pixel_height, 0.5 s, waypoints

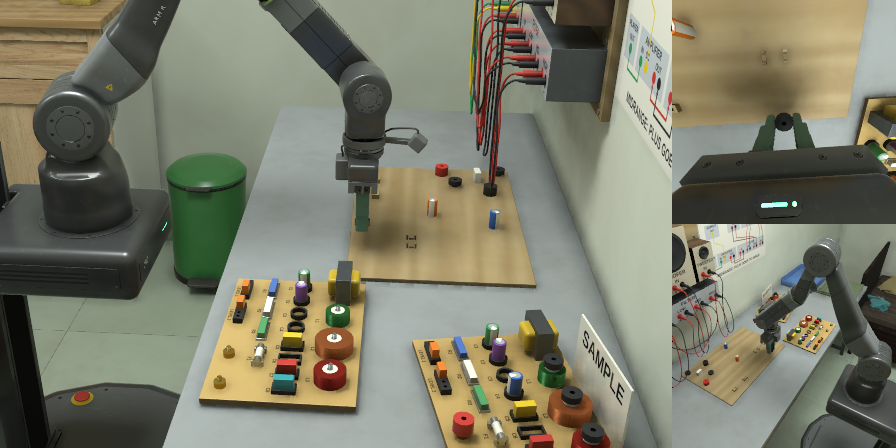R 50 681 1342, 0 100 0, -5 0 -100, 24. Base. Camera 735, 0 46 89, 100 -1 0

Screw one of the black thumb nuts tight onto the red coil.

R357225094500469500494 B499500500
